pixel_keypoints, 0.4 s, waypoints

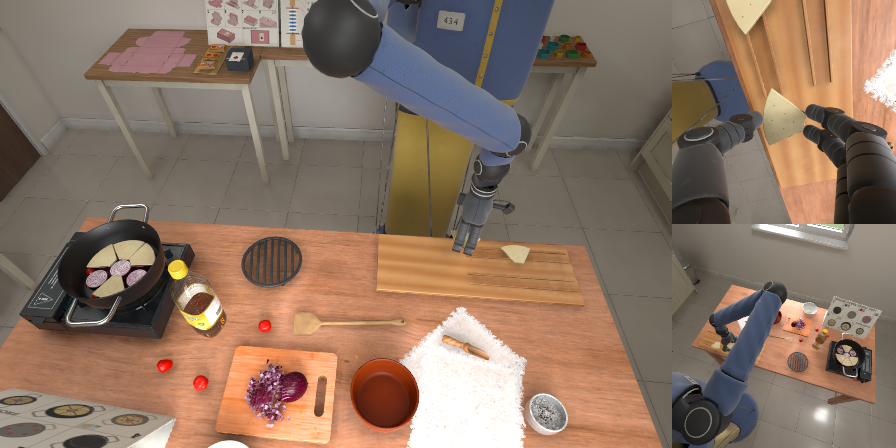R 362 37 1091, 2 65 76, -38 70 -60, 54, tips 0 -39 176, 15 38 178, -15 38 178. Base. Camera 970, -3 -64 -77

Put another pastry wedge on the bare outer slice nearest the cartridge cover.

R602466487599501481588520494t500503499i500498500m500497500
